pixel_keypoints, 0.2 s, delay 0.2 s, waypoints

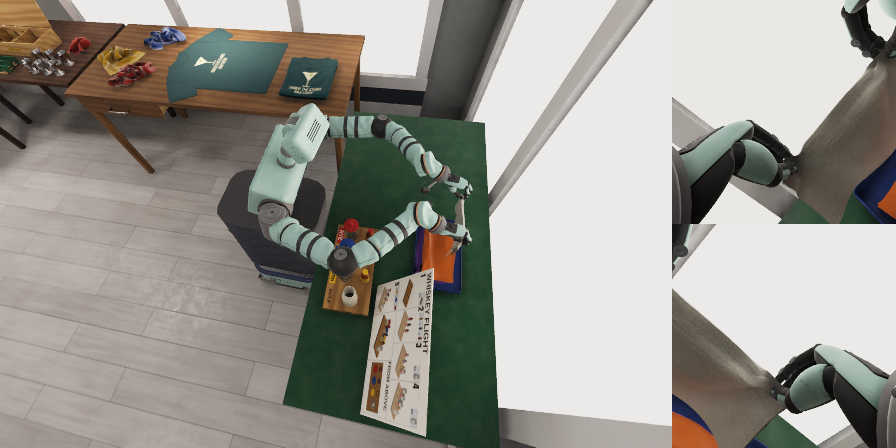R 426 58 1040, 44 55 71, 84 4 -55, 0, tips 15 37 102, 18 49 104, 3 49 104. L 470 -101 1127, 45 54 70, -83 -3 56, 0, tips 14 -37 103, 17 -48 105, 4 -45 104. Base. Camera 1129, -6 -48 -87

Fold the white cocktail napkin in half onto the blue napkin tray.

R627515482628541483634543483t500507497i499492497m500498499 L624443489629473485635472484t501489495i500511496m500502499 B500499500
